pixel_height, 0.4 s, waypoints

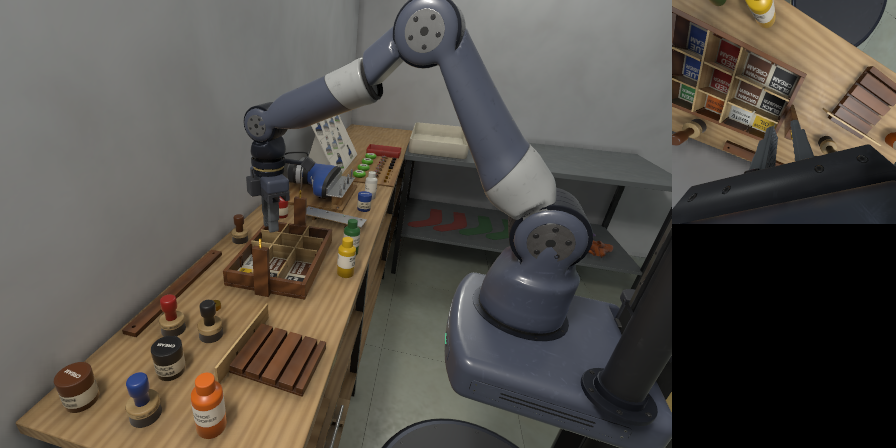R -127 380 744, 1 100 1, 49 0 -87, 22. Base. Camera 564, 2 45 89, 100 -5 0

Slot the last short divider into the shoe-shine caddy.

R250256180500442500500
